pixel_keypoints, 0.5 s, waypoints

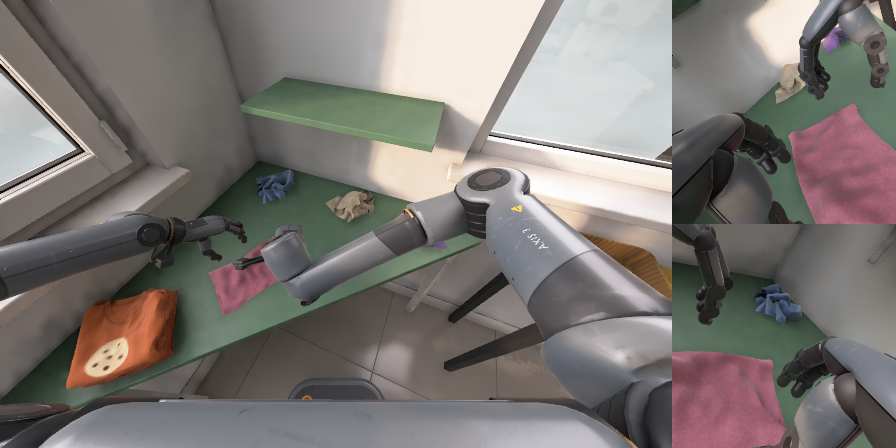R -135 79 625, -9 56 82, -9 -83 56, 62, tips 17 8 123, 27 86 125, 6 86 124, -16 86 121. L -300 65 633, 15 59 80, -67 65 -36, 62, tips 17 -7 123, 27 -86 125, 6 -86 125, -16 -86 121. Base. Head 0 50. Camera 1407, 0 -64 -77

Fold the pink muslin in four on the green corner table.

R420530492420581490436548486t500501500i500498500m500499500r500498500 L393489563396540546421524533t500498500i500502500m500500500r500501500 B500500500
